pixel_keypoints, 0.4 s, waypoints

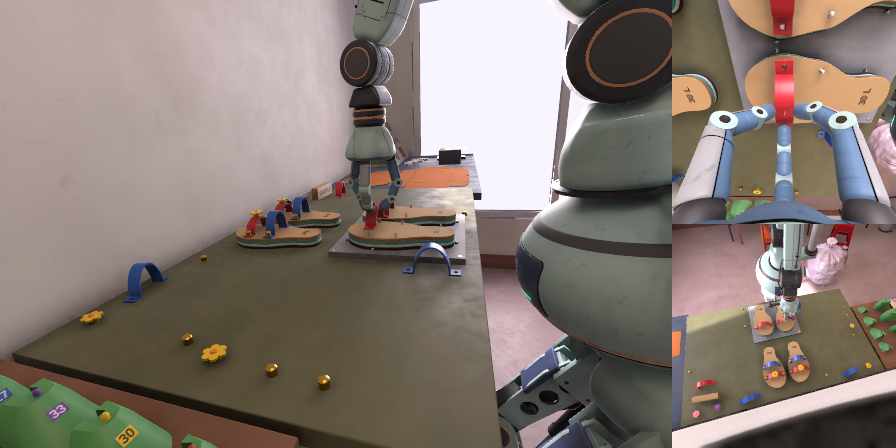R 72 -37 667, 7 95 30, 64 19 -75, 23, tips 0 -20 146, 18 10 146, -15 9 145. Base. Camera 254, -8 -95 -29

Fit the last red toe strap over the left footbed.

R534382506529472503542476510t500502499i498497499m500500500 B500500500
